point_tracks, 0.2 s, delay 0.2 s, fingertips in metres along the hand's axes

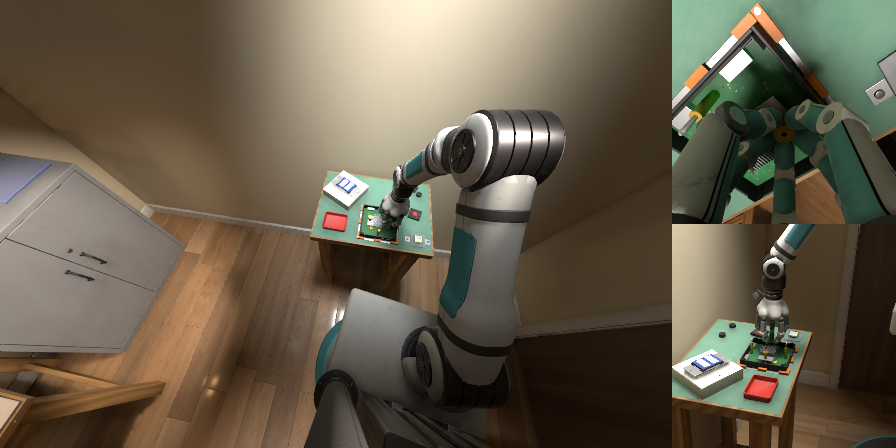R 223 -20 919, 0 51 86, -25 83 -49, 16, tips 0 -16 147, 15 -6 147, 10 13 148, -9 13 147, -16 -5 146. Camera 834, 0 -51 -86
0: (396.2, 200.6, 0.815)
1: (389.8, 214.4, 0.928)
2: (388.6, 221.7, 0.910)
3 thumb: (0.000, -0.016, 0.147)
4 index: (0.015, -0.006, 0.147)
5 middle: (0.010, 0.013, 0.148)
6 ring: (-0.009, 0.013, 0.147)
7 little: (-0.016, -0.005, 0.146)

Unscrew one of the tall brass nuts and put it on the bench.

0: (396.2, 200.6, 0.815)
1: (390.0, 213.5, 0.929)
2: (388.5, 222.5, 0.907)
3 thumb: (0.000, -0.020, 0.147)
4 index: (0.019, -0.007, 0.147)
5 middle: (0.013, 0.017, 0.147)
6 ring: (-0.012, 0.016, 0.147)
7 little: (-0.021, -0.007, 0.146)
